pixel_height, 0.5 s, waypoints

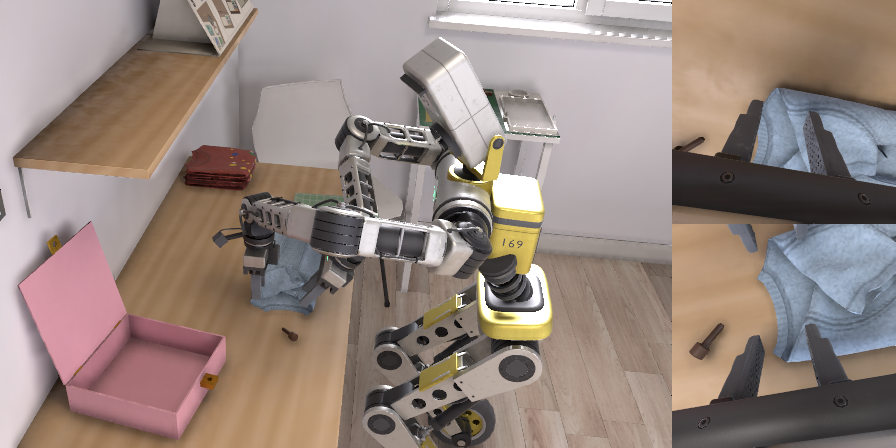R -6 955 1239, -56 83 5, 9 0 100, 40. L -117 959 1260, 0 100 -1, 9 1 100, 40. Base. Camera 1002, 3 53 85, 100 -6 0

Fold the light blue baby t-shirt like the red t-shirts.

R306302020500499500500 L257296017501499500500 B500500500
